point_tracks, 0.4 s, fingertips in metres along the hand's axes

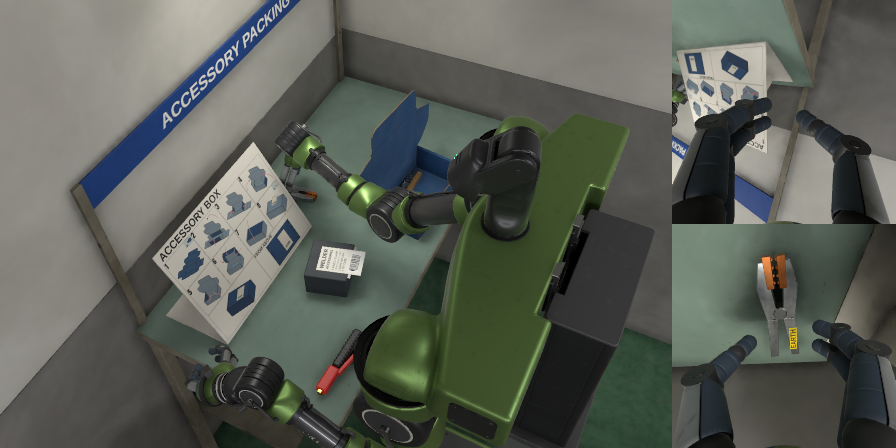R -128 -127 1926, -19 61 77, -35 69 -64, 62, tips 0 -40 146, 12 39 147, -12 39 147. L -275 297 1440, -35 -18 92, -79 58 -19, 26, tips 0 22 145, 12 -21 146, -12 -21 147. Base. Camera 2259, -5 -65 -76
0: (296.7, 149.5, 1.833)
1: (295.9, 169.5, 1.952)
2: (284.9, 188.0, 1.900)
3 thumb: (0.000, -0.040, 0.146)
4 index: (0.012, 0.039, 0.147)
5 middle: (-0.012, 0.039, 0.147)
10: (217.0, 383.9, 1.330)
11: (197.6, 368.3, 1.436)
12: (215.6, 354.8, 1.445)
13 thumb: (0.000, 0.022, 0.145)
14 index: (0.012, -0.021, 0.146)
15 middle: (-0.012, -0.021, 0.147)
base: (0.000, 0.000, 0.000)

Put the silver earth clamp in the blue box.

0: (297.0, 152.0, 1.841)
1: (296.0, 172.0, 1.958)
2: (285.3, 189.9, 1.908)
3 thumb: (0.000, -0.038, 0.146)
4 index: (0.012, 0.037, 0.147)
5 middle: (-0.012, 0.037, 0.147)
10: (217.1, 383.9, 1.330)
11: (197.6, 368.3, 1.436)
12: (215.7, 354.8, 1.445)
14 index: (0.012, -0.022, 0.146)
15 middle: (-0.012, -0.021, 0.146)
